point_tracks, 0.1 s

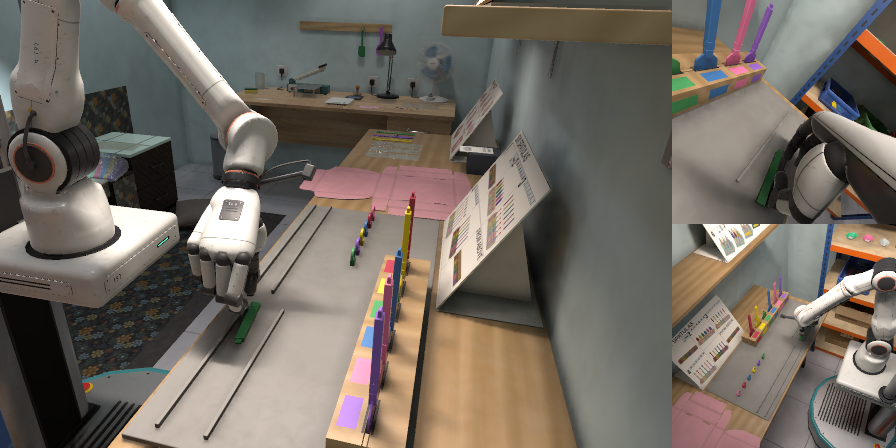R -157 135 804, -3 91 41, -12 41 -91, 11, tips 25 44 155, 25 90 157, 9 62 105, -14 57 93, -31 55 84. Base. Camera 1315, 3 -91 -42
0: (240.0, 239.0, 0.754)
1: (246.4, 296.5, 0.817)
2: (241.1, 306.5, 0.790)
3: (0.025, 0.044, 0.155)
4: (0.025, 0.090, 0.157)
5: (0.009, 0.062, 0.105)
6: (-0.014, 0.057, 0.093)
7: (-0.031, 0.055, 0.084)
base: (0.000, 0.000, 0.000)

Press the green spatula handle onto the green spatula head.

0: (240.4, 242.5, 0.757)
1: (247.0, 299.4, 0.821)
2: (241.7, 309.6, 0.792)
3: (0.025, 0.043, 0.155)
6: (-0.014, 0.058, 0.093)
7: (-0.030, 0.056, 0.084)
